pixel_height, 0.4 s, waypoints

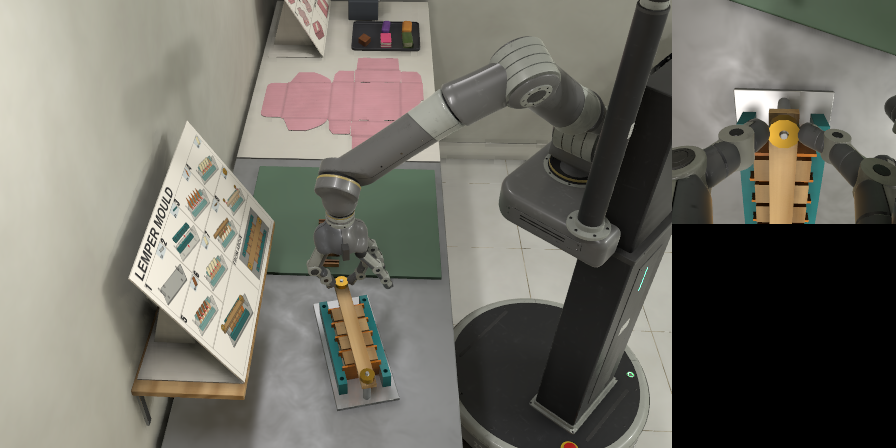R -9 1171 1094, 0 100 0, 98 0 17, 24, tips 0 -25 175, 30 94 176, 0 22 177, -30 98 175. Base. Camera 1269, -1 68 74, 100 2 0

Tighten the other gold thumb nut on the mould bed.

R340277099499417500502t500498500i500500500m500502500r500500500 B500500500
